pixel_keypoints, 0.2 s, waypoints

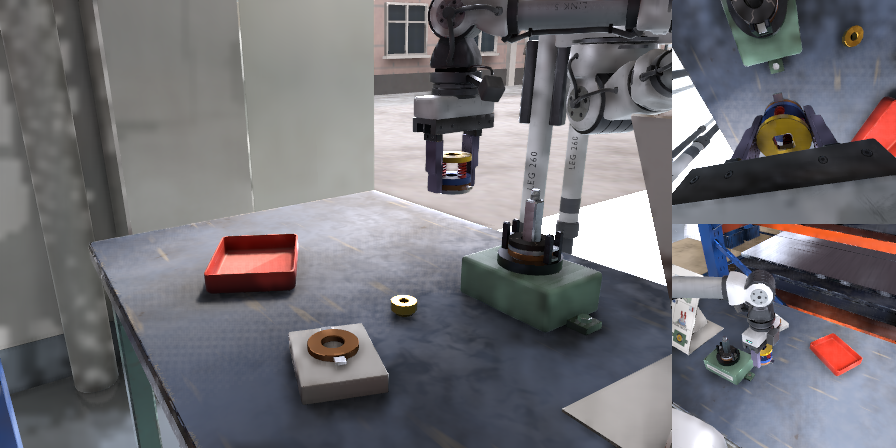R 167 -63 751, 3 95 30, -85 18 -50, 54. Base. Camera 311, -3 -95 -30

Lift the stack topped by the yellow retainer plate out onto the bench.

R610361534623476529590488535 B500500500
